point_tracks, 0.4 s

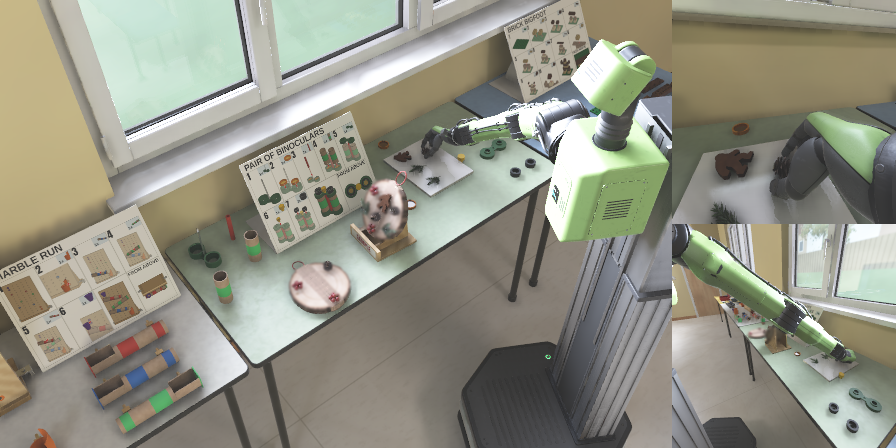R 317 -262 2310, -51 61 61, -11 -75 65, 23, tips 15 20 124, 15 73 126, 6 43 74, -10 40 66. Base. Camera 1480, -6 -71 -70
0: (445.0, 125.5, 2.237)
1: (425.6, 153.2, 2.296)
2: (423.1, 145.0, 2.324)
3: (0.015, 0.020, 0.124)
4: (0.015, 0.073, 0.126)
5: (0.006, 0.043, 0.074)
6: (-0.010, 0.040, 0.066)
base: (0.000, 0.000, 0.000)

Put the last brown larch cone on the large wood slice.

0: (445.2, 125.2, 2.237)
1: (425.9, 152.9, 2.296)
2: (423.4, 144.7, 2.325)
5: (0.006, 0.044, 0.075)
